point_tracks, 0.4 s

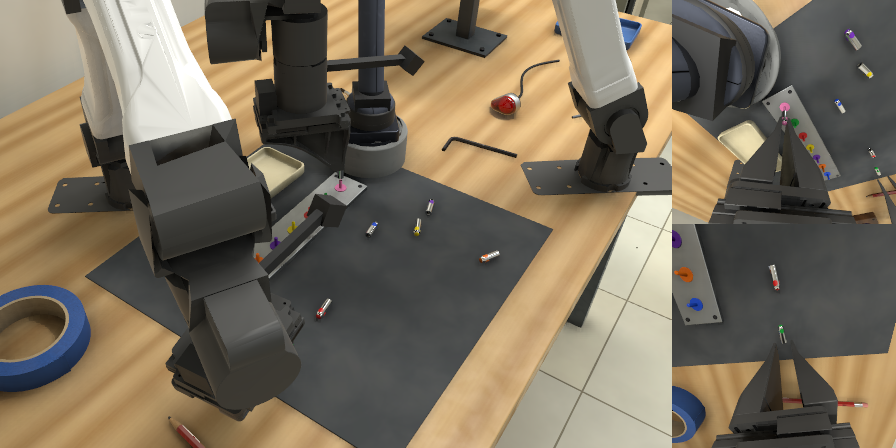R -55 115 626, 8 64 76, 88 32 -36, 18. L 3 -77 808, -2 74 67, 24 65 -72, 7. Camera 530, 1 -75 -67
0: (254.9, 270.9, 0.535)
1: (259.5, 338.7, 0.633)
2: (293.7, 354.2, 0.620)
10: (339.3, 70.2, 0.728)
11: (339.9, 166.0, 0.799)
12: (334.5, 153.1, 0.818)

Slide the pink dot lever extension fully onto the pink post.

10: (341.7, 73.4, 0.731)
11: (340.7, 166.8, 0.804)
12: (336.6, 157.1, 0.819)
